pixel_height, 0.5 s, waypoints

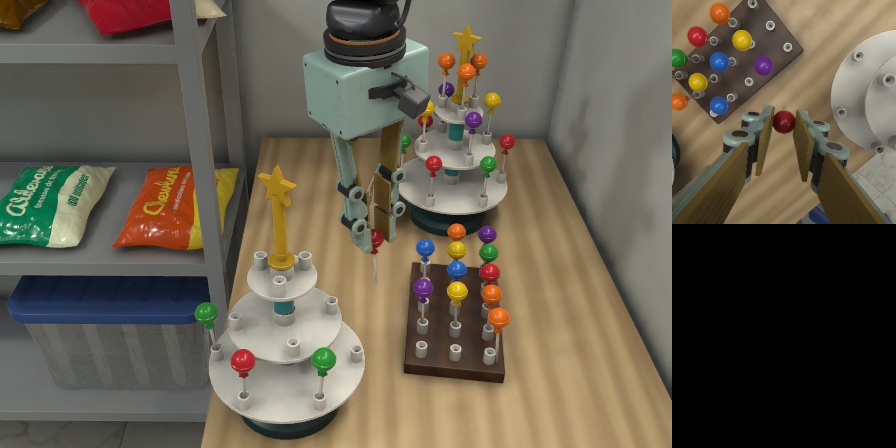R 49 524 732, 7 100 1, -83 6 -56, 25. Base. Camera 704, 0 58 82, 100 0 0

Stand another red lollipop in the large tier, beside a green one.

R267224210500512500499 B500500500
